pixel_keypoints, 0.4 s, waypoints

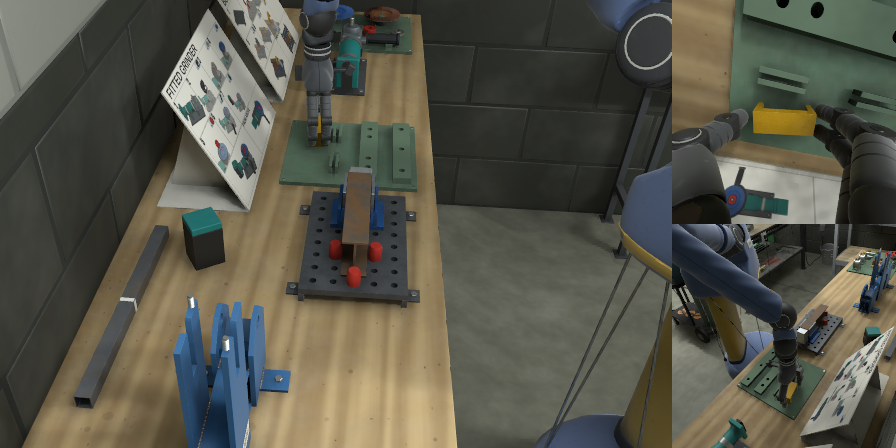R -45 -228 1675, -2 80 60, 11 60 -79, 87, tips 0 -59 177, 15 50 178, -15 50 178. Camera 868, 3 -79 -61

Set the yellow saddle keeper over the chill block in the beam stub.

R480284500478338498482370502t500502500i500496500m500494500
